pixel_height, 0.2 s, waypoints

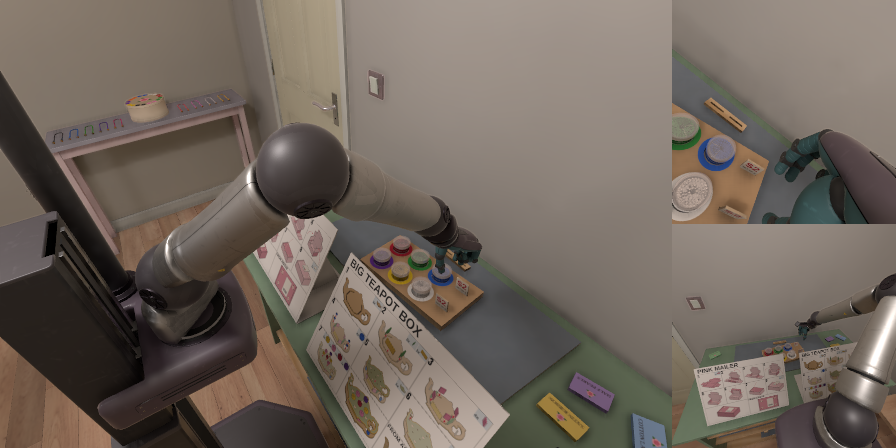R 232 620 603, 0 100 1, 84 -1 54, 40, tips 15 19 124, 24 74 126, 7 74 125, -10 40 66, -21 39 60. Base. Camera 816, -4 62 78, 100 7 0

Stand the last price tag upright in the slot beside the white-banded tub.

done
